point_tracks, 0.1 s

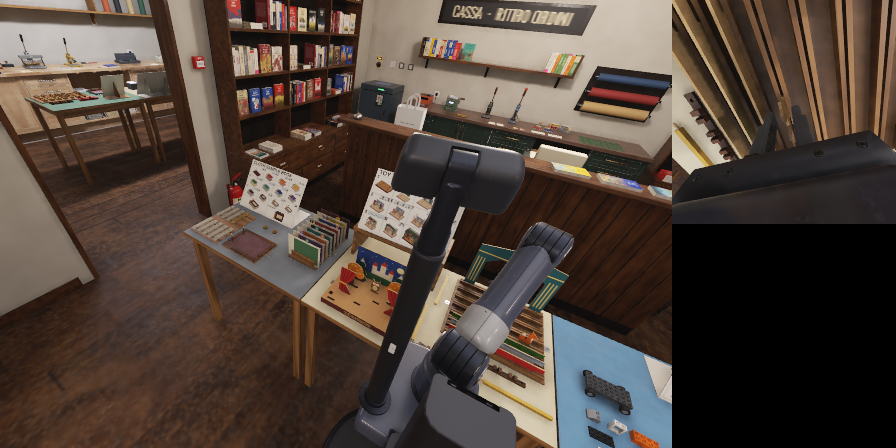R 655 385 1126, -9 81 58, 52 -46 72, 24. Base. Camera 972, 9 -81 -58
0: (511.4, 299.2, 1.056)
1: (497.3, 322.5, 1.110)
2: (498.4, 314.9, 1.142)
base: (0.000, 0.000, 0.000)

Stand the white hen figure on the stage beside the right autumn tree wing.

0: (509.3, 301.7, 1.065)
1: (495.5, 324.7, 1.119)
2: (496.7, 317.0, 1.150)
